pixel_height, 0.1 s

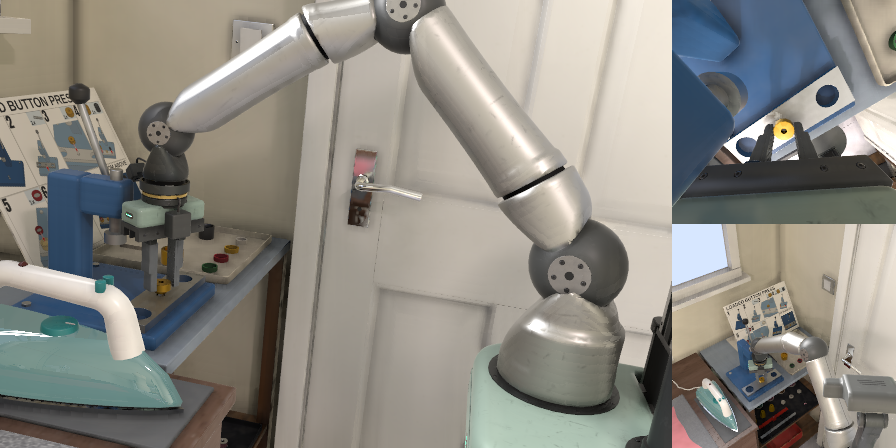R -218 386 951, 0 100 -1, 67 0 74, 28. Base. Camera 445, 3 28 96, 99 -11 0

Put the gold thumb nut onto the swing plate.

R161278059501508501515 B500500500
